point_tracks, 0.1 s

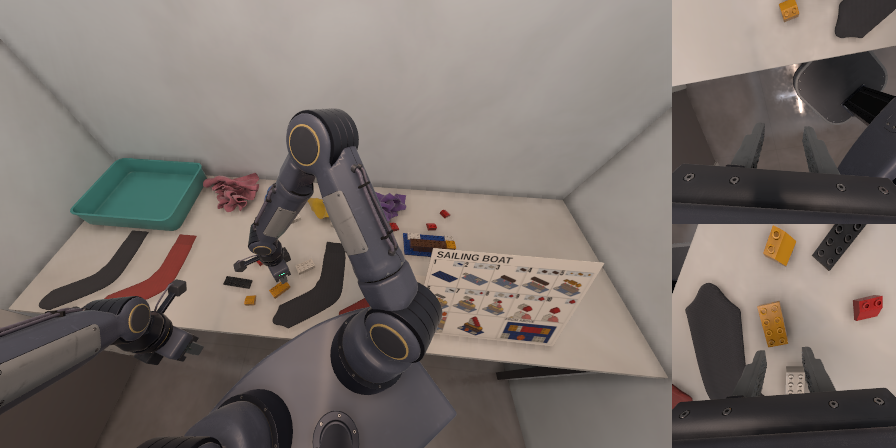R -180 162 779, 0 57 82, -55 -69 48, 41. L -340 278 550, 0 58 82, 94 28 -20, 44. Base. Head -33 55. Camera 811, 0 -58 -82
0: (271.5, 255.8, 0.681)
1: (283.6, 280.4, 0.764)
2: (275.5, 265.7, 0.793)
10: (154.5, 333.4, 0.452)
11: (198.0, 349.4, 0.544)
12: (175.3, 338.7, 0.556)
base: (0.000, 0.000, 0.000)
head: (-0.568, 0.954)

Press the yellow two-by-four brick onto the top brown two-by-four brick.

0: (268.2, 265.1, 0.687)
1: (281.3, 288.1, 0.771)
2: (272.0, 274.1, 0.799)
10: (154.4, 333.5, 0.452)
11: (198.0, 349.4, 0.544)
12: (175.3, 338.8, 0.556)
head: (-0.567, 0.954)
